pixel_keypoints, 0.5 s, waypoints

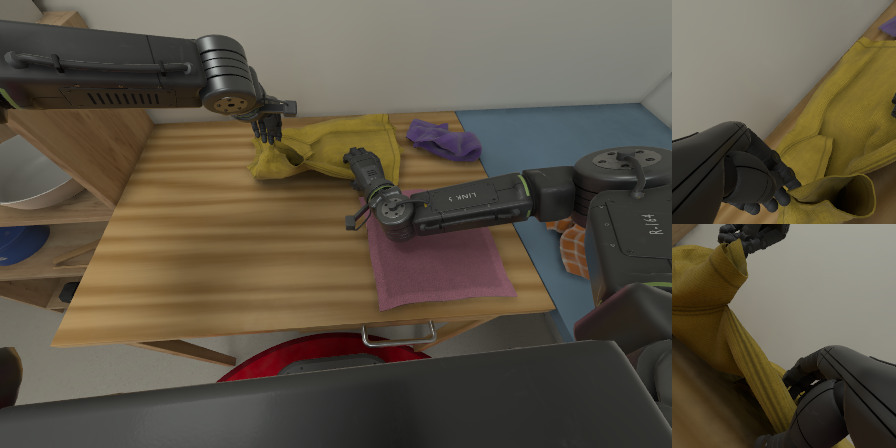R 35 -123 617, -23 -14 96, -24 -95 -20, 44, tips 13 11 105, 18 68 105, 4 67 106, -10 68 102, -23 69 92. L -123 -172 529, 1 54 84, -6 84 -53, 0, tips 11 -54 97, 18 -36 103, 3 -35 102, -11 -38 103, -23 -40 92. Base. Head -6 57. Camera 1266, 0 -54 -84

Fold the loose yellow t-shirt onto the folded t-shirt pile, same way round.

R531409513517436511510392509t500500500i500500500m500500500r500500500l500500500 Lt506482487i497516490m501505497r500500500l500500500 B500500500 E500499
